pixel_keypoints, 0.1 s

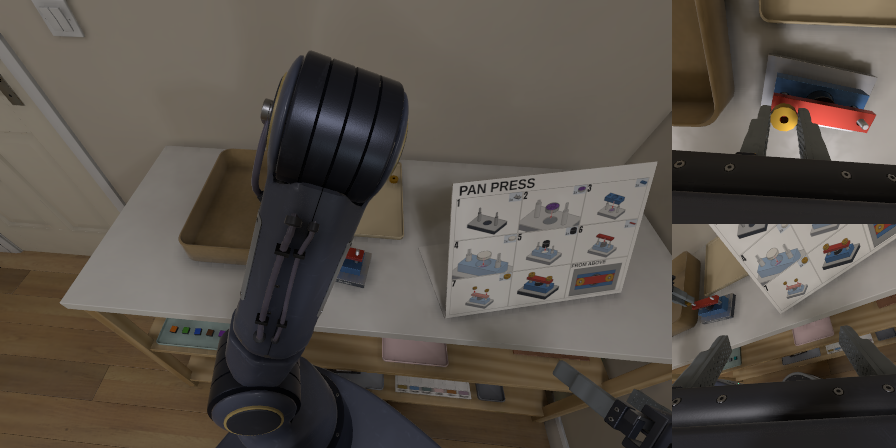R 324 198 394, -12 -18 98, 91 38 18, 110. L -40 29 730, 0 63 77, 99 12 -10, 26. Base. Head 38 51. Camera 686, 0 -63 -78

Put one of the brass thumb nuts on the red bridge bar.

R879873500 L478467507490523507473519506 B500500500 E499500
